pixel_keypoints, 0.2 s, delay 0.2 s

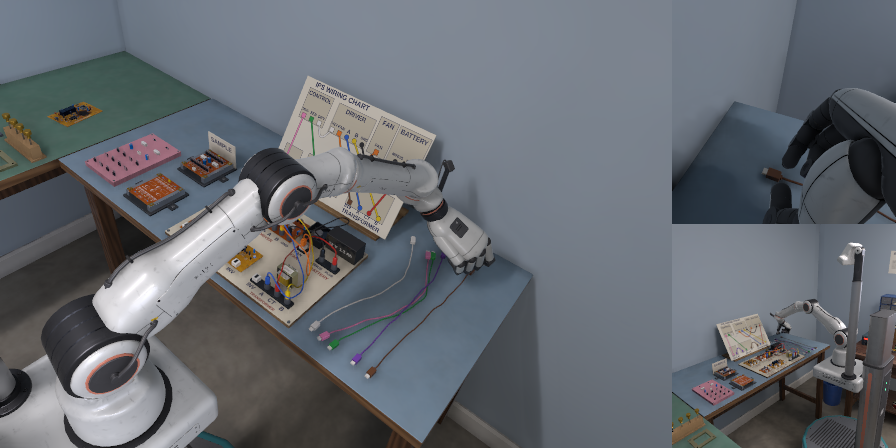R 335 85 1238, 17 50 85, 74 51 -44, 8, tips 24 45 155, 25 89 156, 9 62 105, -14 57 93, -30 56 84. Base. Camera 1719, 11 -74 -66

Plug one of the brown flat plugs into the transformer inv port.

R629517507621545507630553507t500500500i500500500m500500500r500500500l500500499 B500500500
